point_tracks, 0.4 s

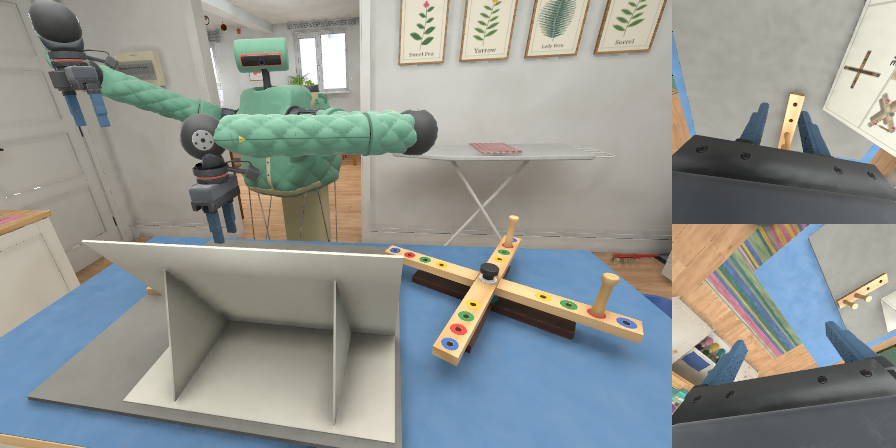R -616 -258 765, 5 91 41, 87 17 -46, 110. L -249 19 682, 5 91 42, -21 42 -88, 42. Base. Camera 449, -4 -91 -41
0: (71.3, 67.1, 0.716)
1: (78.3, 120.2, 0.795)
2: (103.9, 120.8, 0.735)
10: (212.8, 179.8, 0.631)
11: (216.5, 237.9, 0.654)
12: (231.3, 225.6, 0.709)
base: (0.000, 0.000, 0.000)

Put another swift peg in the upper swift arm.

0: (71.3, 67.3, 0.716)
1: (78.2, 120.4, 0.795)
2: (103.8, 121.0, 0.735)
10: (166.5, 189.8, 0.631)
11: (171.8, 247.7, 0.653)
12: (189.4, 234.7, 0.709)
